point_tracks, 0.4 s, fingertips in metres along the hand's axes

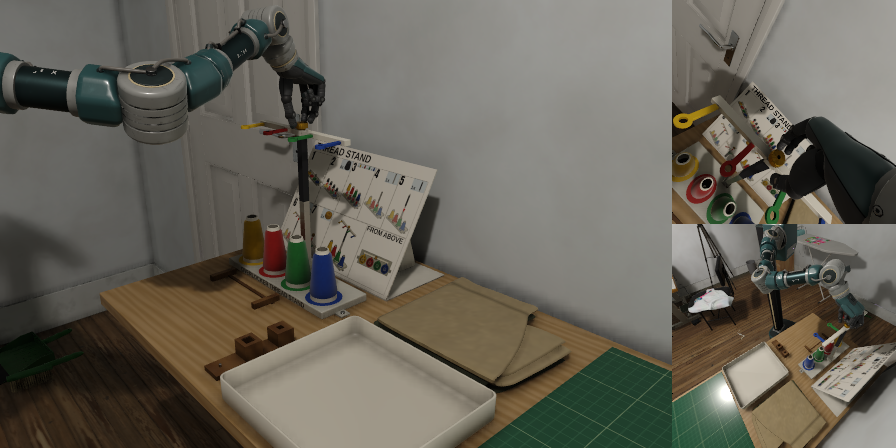R -76 -224 1253, 5 92 38, 57 -34 75, 35, tips 13 21 125, 24 70 126, 6 71 125, -10 40 66, -22 40 58. Base. Camera 1384, -2 -94 -35
0: (295.3, 59.8, 1.207)
1: (291.3, 120.5, 1.232)
2: (307.1, 115.3, 1.273)
3 thumb: (0.013, 0.021, 0.125)
4 index: (0.024, 0.070, 0.126)
5 middle: (0.006, 0.071, 0.125)
6 ring: (-0.010, 0.040, 0.066)
7 little: (-0.022, 0.040, 0.058)
base: (0.000, 0.000, 0.000)

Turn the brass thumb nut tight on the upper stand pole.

0: (296.6, 62.6, 1.212)
1: (296.3, 122.9, 1.234)
2: (303.9, 118.1, 1.279)
3 thumb: (0.014, 0.024, 0.124)
4 index: (0.023, 0.070, 0.126)
5 middle: (0.006, 0.070, 0.125)
7 little: (-0.021, 0.039, 0.060)
base: (0.000, 0.000, 0.002)
